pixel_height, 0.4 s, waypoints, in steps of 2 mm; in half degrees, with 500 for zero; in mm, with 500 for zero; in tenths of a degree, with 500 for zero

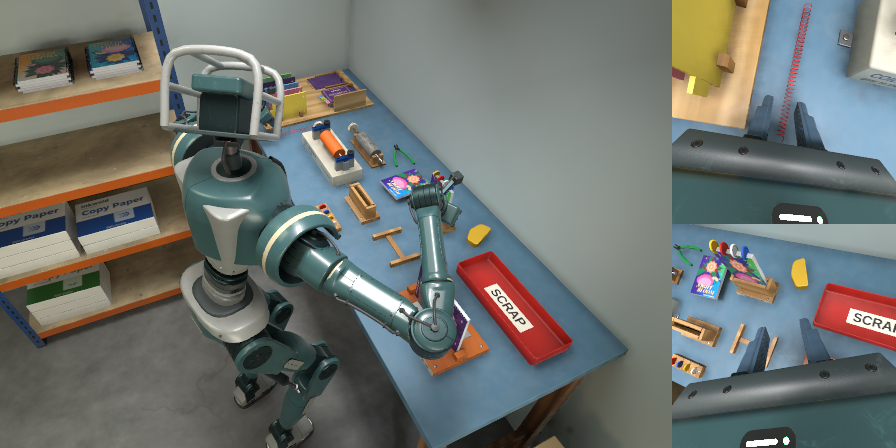R 282 841 873, 38 76 53, 81 1 -59, 41. L -234 1039 1588, 49 84 22, 40 0 -92, 29. Base. Camera 1898, 0 71 71, 100 0 0

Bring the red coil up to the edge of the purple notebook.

R441215529 L275133418499502500500 B500500500
